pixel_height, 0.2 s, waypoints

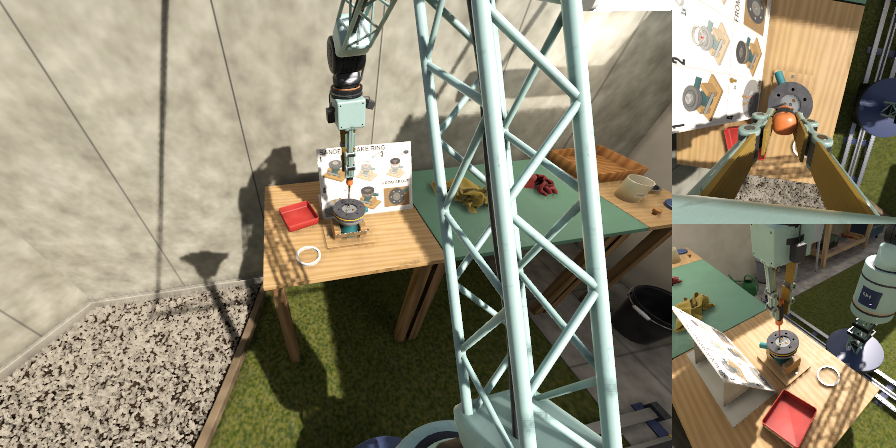R 41 469 811, 5 100 3, 20 2 -98, 32. Base. Camera 778, 0 67 74, 100 0 0

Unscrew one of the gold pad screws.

R347168305498460501491 B500500500
